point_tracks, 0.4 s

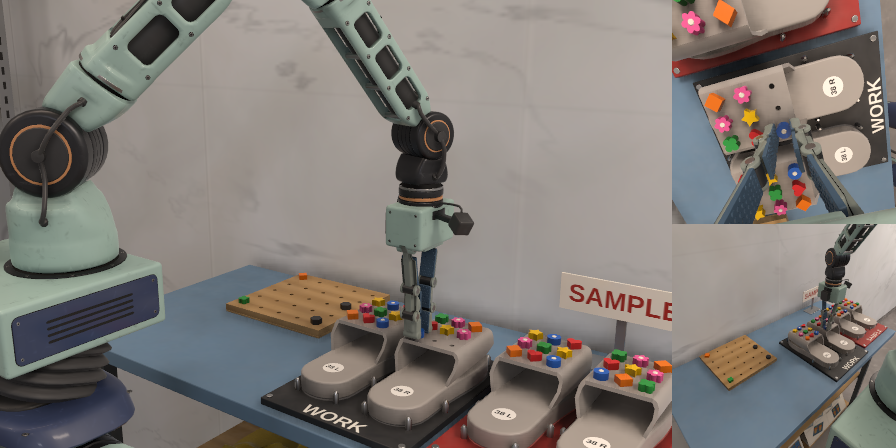R 122 145 1137, 1 97 24, -61 20 -77, 18. Base. Camera 536, -1 -97 -25
0: (418.8, 242.6, 1.108)
1: (423.8, 316.5, 1.152)
2: (410.2, 324.1, 1.123)
base: (0.000, 0.000, 0.000)

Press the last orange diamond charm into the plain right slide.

0: (418.4, 242.8, 1.108)
1: (426.0, 315.1, 1.158)
2: (407.2, 325.7, 1.117)
